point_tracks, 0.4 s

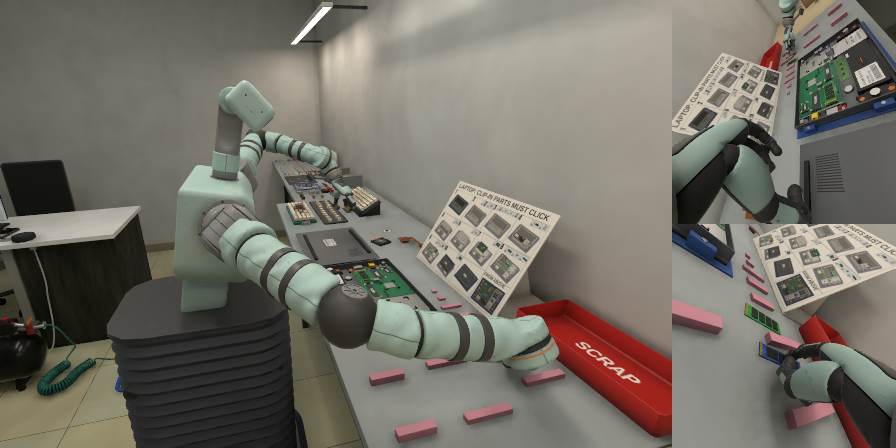R 354 303 729, 10 90 42, 50 -41 76, 0, tips 28 66 80, 24 93 102, 5 34 53. L 29 -45 1291, 4 94 33, -75 -19 63, 25, tips 13 -13 90, 13 -65 92, 6 -37 62. Base. Camera 534, -3 -95 -32
0: (518.7, 327.6, 0.678)
1: (511.1, 378.1, 0.721)
2: (512.4, 370.8, 0.736)
3: (0.028, 0.066, 0.080)
4: (0.024, 0.093, 0.102)
5: (0.005, 0.034, 0.053)
10: (342.3, 177.0, 1.252)
11: (338.5, 209.3, 1.305)
12: (348.2, 211.4, 1.277)
13: (0.013, -0.013, 0.090)
14: (0.013, -0.065, 0.092)
15: (0.006, -0.037, 0.062)
base: (0.000, 0.000, 0.000)

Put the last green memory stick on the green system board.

0: (506.9, 332.7, 0.666)
1: (499.7, 383.9, 0.709)
2: (501.2, 376.4, 0.724)
5: (0.005, 0.034, 0.054)
10: (342.1, 176.9, 1.251)
11: (338.2, 209.2, 1.305)
12: (348.1, 211.4, 1.276)
